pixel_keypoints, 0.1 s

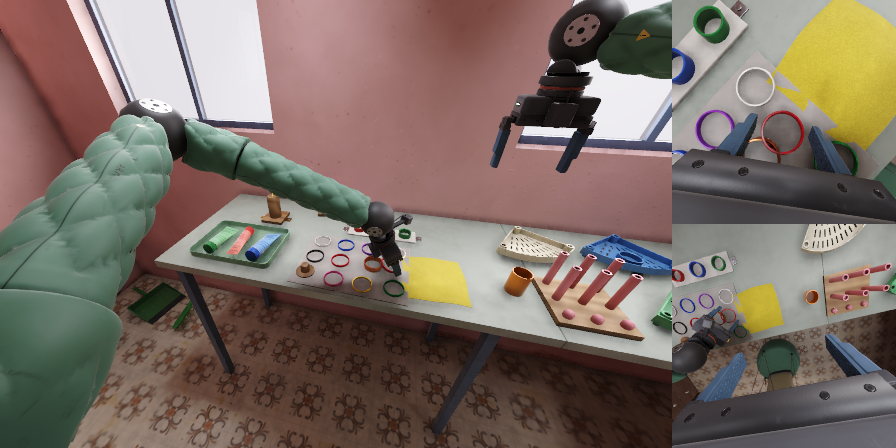R 389 -123 493, 0 84 54, 97 13 -21, 110. L 171 118 753, 34 62 70, 28 65 -71, 72. Base. Camera 542, 0 -84 -55

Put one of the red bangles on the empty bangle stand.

R719309500655404500727412500 L546522499560570507549542492
